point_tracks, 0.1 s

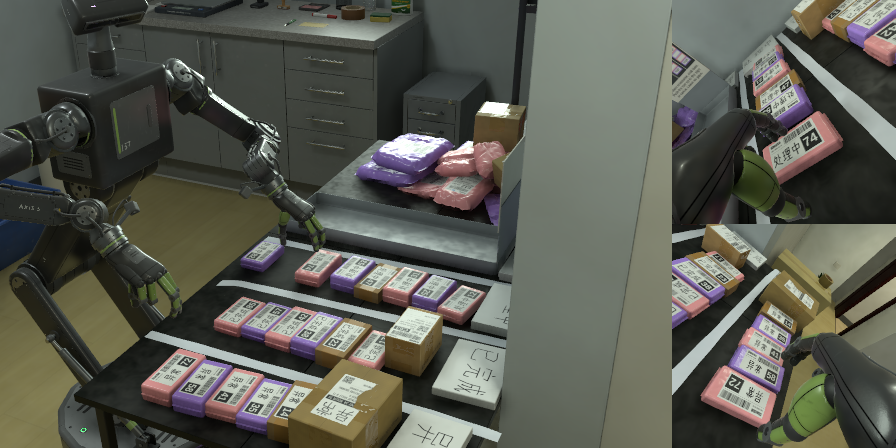R -364 164 1661, 9 90 42, 90 11 -43, 84, tips 15 -3 124, 24 96 125, 7 96 125, -10 40 66, -21 39 59. L -91 49 2120, 9 90 42, -89 -11 43, 85, tips 15 3 124, 24 -97 126, 7 -97 125, -10 -40 63, -21 -39 58. Base. Camera 1073, -2 -89 -45
0: (142.9, 251.6, 1.610)
1: (133.5, 300.7, 1.683)
2: (175.0, 308.7, 1.638)
3: (0.015, -0.003, 0.124)
4: (0.024, 0.096, 0.125)
5: (0.007, 0.096, 0.125)
6: (-0.010, 0.040, 0.066)
7: (-0.021, 0.039, 0.059)
10: (294.0, 199.4, 2.070)
11: (281.7, 239.7, 2.143)
12: (317.4, 244.6, 2.097)
13: (0.015, 0.003, 0.124)
14: (0.024, -0.097, 0.126)
15: (0.007, -0.097, 0.125)
16: (-0.010, -0.040, 0.063)
17: (-0.021, -0.039, 0.058)
base: (0.000, 0.000, 0.000)

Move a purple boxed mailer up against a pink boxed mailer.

0: (142.8, 251.5, 1.610)
1: (133.5, 300.6, 1.683)
2: (174.9, 308.6, 1.638)
3: (0.015, -0.003, 0.125)
4: (0.023, 0.096, 0.125)
10: (277.2, 197.2, 2.090)
11: (265.3, 237.1, 2.163)
12: (300.4, 242.1, 2.118)
14: (0.024, -0.097, 0.125)
15: (0.007, -0.096, 0.125)
16: (-0.010, -0.040, 0.065)
17: (-0.021, -0.039, 0.059)
